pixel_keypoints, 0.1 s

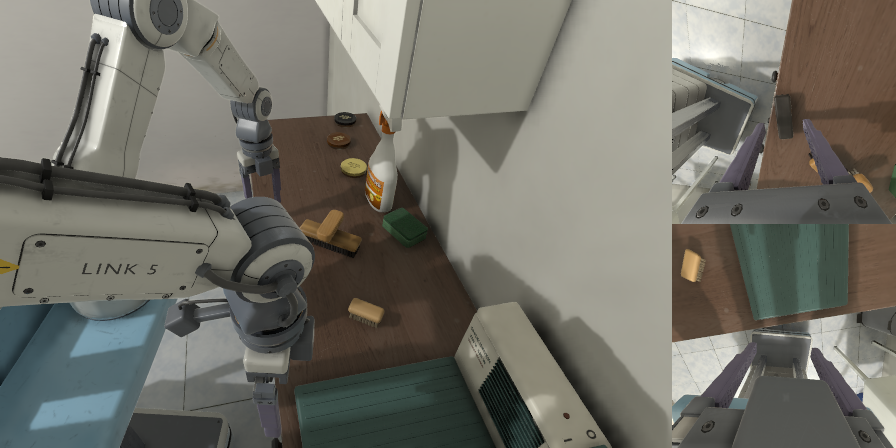R -69 197 487, -5 73 69, -4 68 -73, 80. L -169 -52 956, -1 76 65, 86 -32 39, 55. Camera 683, 5 -73 -69

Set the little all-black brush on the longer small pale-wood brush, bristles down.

L422403503442462503413476503
